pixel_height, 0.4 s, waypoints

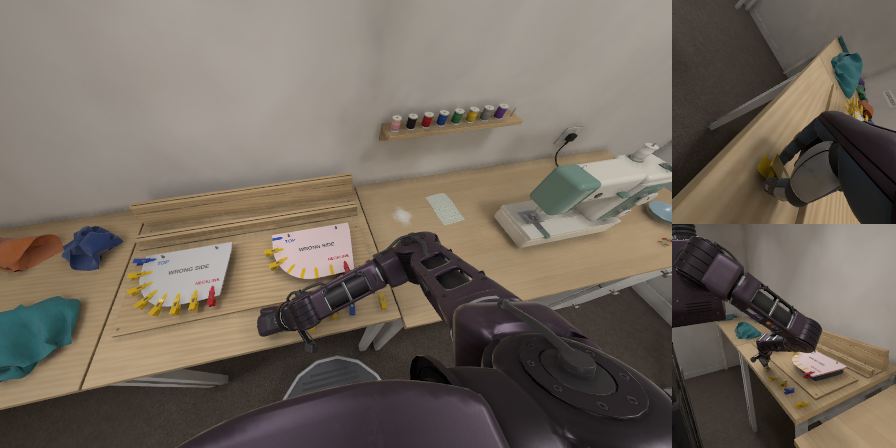R -166 664 144, -7 97 25, -96 0 -26, 6, tips 13 25 104, 13 50 105, 6 37 61, -8 34 55, -18 33 50. Base. Head -12 53. Camera 672, 0 80 60, 100 0 0

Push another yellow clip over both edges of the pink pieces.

R275303046486542501494t500506499i500496499m500500496r500500497l501500497 B500500500 E501500
